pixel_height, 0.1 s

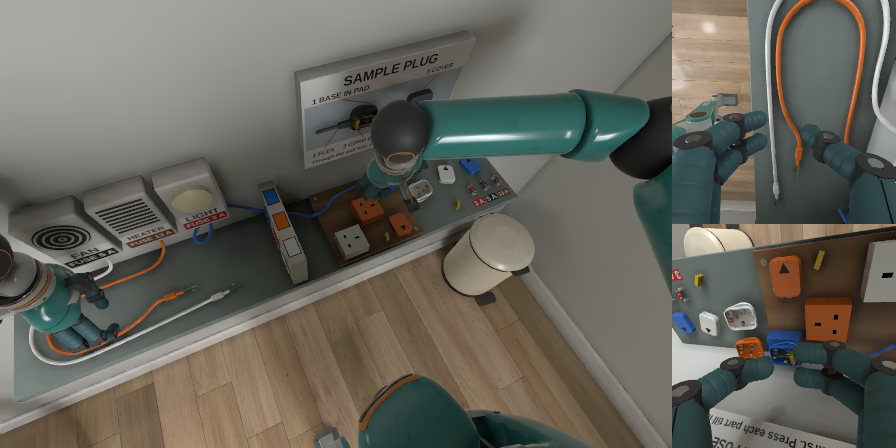R 134 513 371, 17 93 33, -90 29 -32, 15, tips 0 -17 129, 12 15 130, -12 15 130. L -346 545 119, 0 100 0, -40 0 92, 30, tips 0 24 146, 12 -23 147, -12 -23 147. Base. Camera 633, 4 88 48, 100 -5 0

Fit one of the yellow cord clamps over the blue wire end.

R390183120500500500501t500501500i500501500m500501500 L101316088500500500501t500500500i500500500m500499500
